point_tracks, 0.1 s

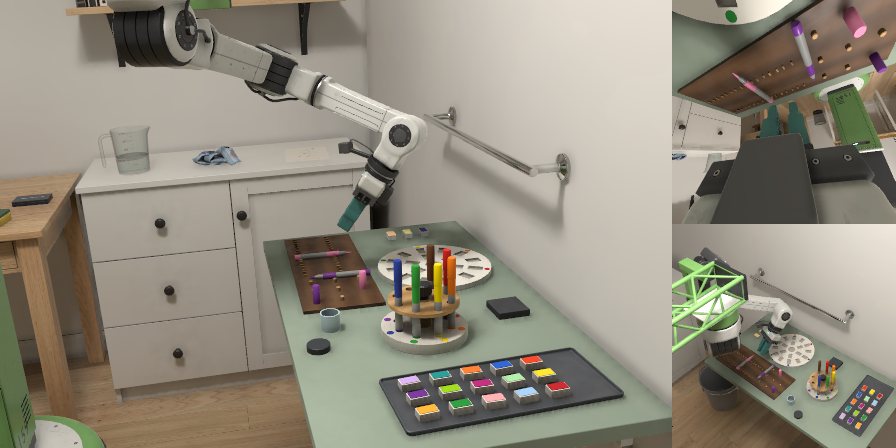R 22 -4 1460, -51 78 35, -16 31 -94, 16. Base. Camera 1334, -5 -95 -32
0: (375.8, 175.1, 1.418)
1: (346.7, 218.3, 1.477)
2: (344.3, 223.6, 1.444)
base: (0.000, 0.000, 0.000)

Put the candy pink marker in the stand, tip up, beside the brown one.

0: (368.6, 182.1, 1.479)
1: (334.3, 222.0, 1.524)
2: (334.5, 227.2, 1.490)
